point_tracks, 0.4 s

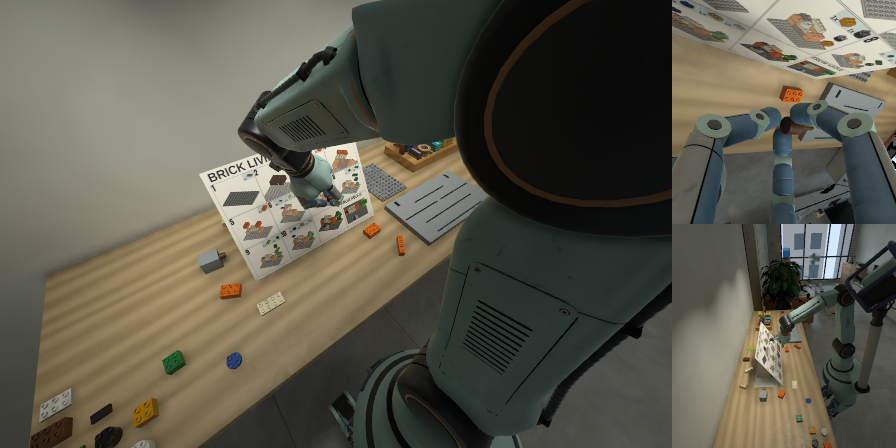R -21 -60 580, 30 34 89, 80 -60 -5, 12, tips 0 -12 145, 14 7 145, -14 6 145. Base. Head -36 49. Camera 1529, 0 -66 -75
0: (306.4, 172.8, 0.473)
1: (321.3, 202.6, 0.581)
2: (331.8, 194.6, 0.579)
3: (0.000, -0.012, 0.145)
4: (0.014, 0.007, 0.145)
5: (-0.014, 0.006, 0.145)
base: (0.000, 0.000, 0.000)
head: (-0.636, 0.850)

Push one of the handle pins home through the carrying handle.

0: (347.9, 156.4, 0.510)
1: (355.5, 185.0, 0.619)
2: (361.7, 180.3, 0.618)
4: (0.010, 0.006, 0.145)
5: (-0.010, 0.006, 0.145)
head: (-0.635, 0.850)
